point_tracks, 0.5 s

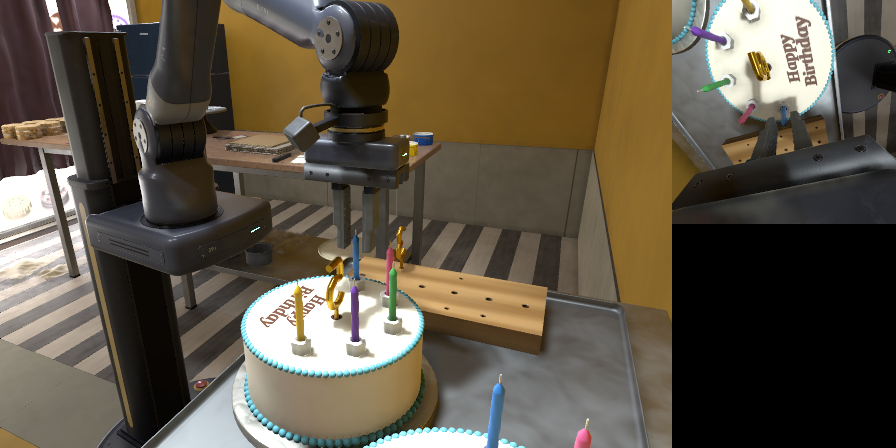R 24 18 556, 2 94 35, -90 -13 41, 22. Base. Camera 378, -2 -94 -35
0: (355.1, 137.8, 0.515)
1: (371.5, 240.6, 0.548)
2: (339.6, 235.5, 0.565)
base: (0.000, 0.000, 0.000)

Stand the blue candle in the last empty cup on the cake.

0: (331.3, 64.0, 0.498)
1: (361.9, 175.9, 0.525)
2: (306.0, 170.1, 0.555)
